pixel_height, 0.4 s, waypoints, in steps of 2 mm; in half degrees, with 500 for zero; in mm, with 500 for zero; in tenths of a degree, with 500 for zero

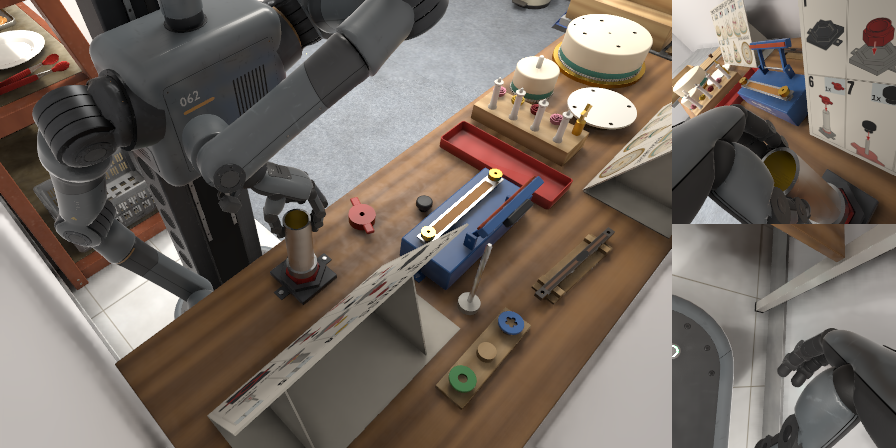R -371 1250 574, -29 88 36, 5 40 -92, 66, tips 16 5 124, 27 88 125, 6 88 125, -13 40 67. L -82 665 551, 2 100 -6, -95 0 -32, 40, tips 19 -18 123, 26 -75 124, 6 -73 124, -13 -42 57. Base. Camera 1621, -2 77 64, 100 2 0

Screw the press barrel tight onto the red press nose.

R207358186500500500501t500500500i500500500m500500500r500500500 L297225477500537499485t501469491i499517496m500514495r500499499 B500500500
